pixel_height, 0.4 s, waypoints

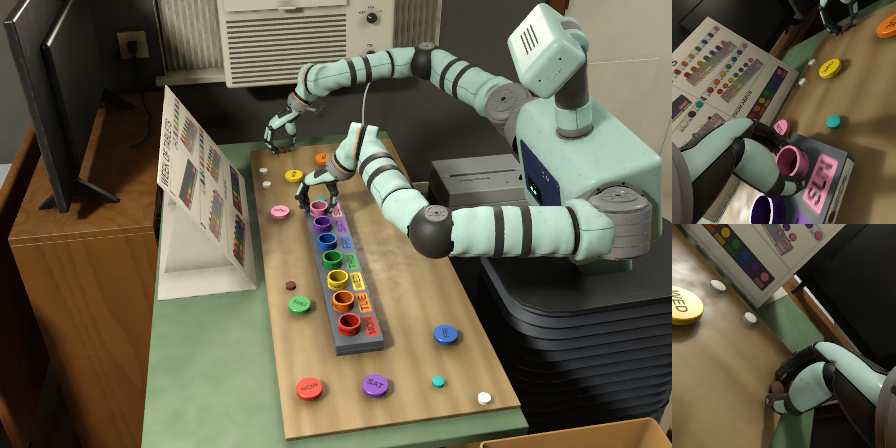R -148 849 1553, 1 100 0, -99 1 -16, 22, tips 12 22 105, 18 59 106, 4 56 105. L -44 822 1236, 0 100 0, 97 0 -26, 36, tips 12 -15 104, 18 -64 105, 3 -63 105. Base. Camera 871, -1 57 82, 100 1 0

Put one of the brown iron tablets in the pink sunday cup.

R281148019500500499478t501511497i499490497m500496499 L316199076500500500516t500508500i500492500m500492500 B500499500
